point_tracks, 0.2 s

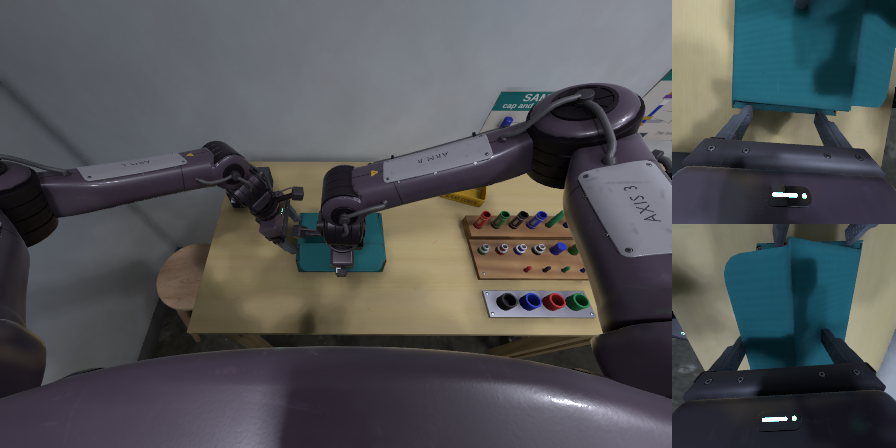R 13 65 683, 0 30 96, 0 -96 30, 106. L -111 27 742, 36 49 79, 0 85 -53, 90. Base. Head 0 58. Camera 1528, 0 -53 -85
0: (341.1, 237.4, 0.568)
1: (340.3, 274.9, 0.665)
2: (339.9, 225.0, 0.702)
10: (268.9, 209.0, 0.647)
11: (291.9, 251.3, 0.713)
12: (295.2, 215.9, 0.771)
base: (0.000, 0.000, 0.000)
head: (0.001, 1.013)

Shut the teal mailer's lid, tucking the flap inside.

0: (341.1, 229.8, 0.581)
1: (340.3, 267.4, 0.677)
2: (340.0, 219.0, 0.714)
10: (270.8, 214.1, 0.660)
11: (292.0, 255.4, 0.727)
12: (295.3, 220.2, 0.785)
